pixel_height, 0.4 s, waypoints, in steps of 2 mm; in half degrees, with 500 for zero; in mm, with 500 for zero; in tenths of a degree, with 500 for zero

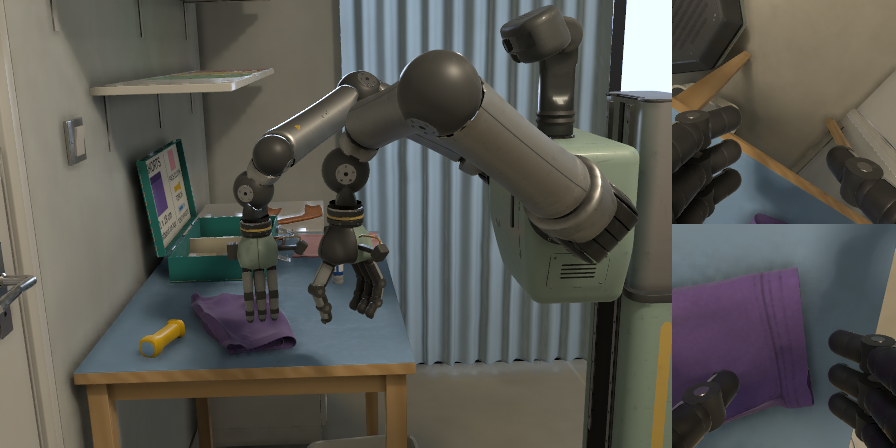R -161 482 1303, 0 100 3, 15 3 -99, 57, tips 0 -38 145, 23 36 147, 0 36 147, -23 36 147. L 2 420 1109, -3 100 0, -82 -3 -57, 54, tips 0 37 145, 23 -35 147, 0 -35 147, -23 -35 147. Base. Camera 1352, -1 24 97, 100 3 0

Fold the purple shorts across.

R260339399503498500499t500501500i500499500m500499500r500499500 L344307466500500500499t500500500i500500500m500500500r500500500 B500500500
